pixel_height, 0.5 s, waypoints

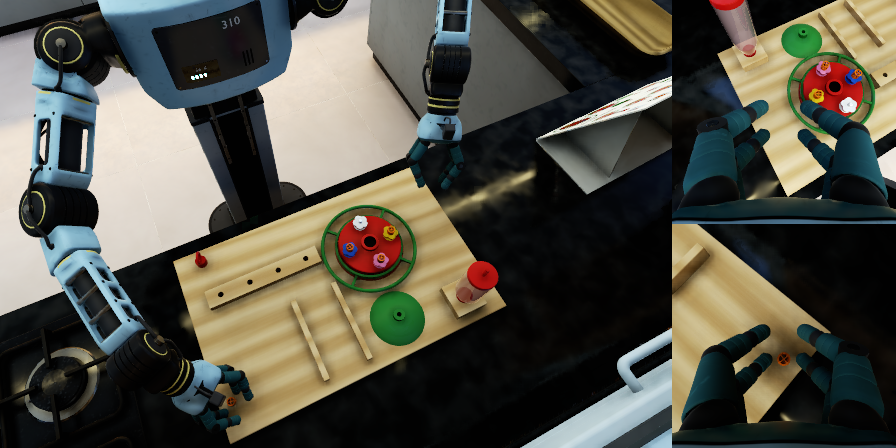R -180 840 56, 51 83 -23, -41 0 -91, 27, tips 19 -22 131, 19 21 131, -19 22 131, -19 -22 131. L 205 717 474, -5 77 -63, -100 0 7, 32, tips 19 24 131, 19 -24 131, -19 -24 131, -19 24 131. Base. Camera 880, 1 89 46, 100 -1 0

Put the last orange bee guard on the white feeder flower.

R234403038500500500483t500509500i500492500m500492500r500509500 L431178163500500500499i500500501m500501501r500500500 B500500500
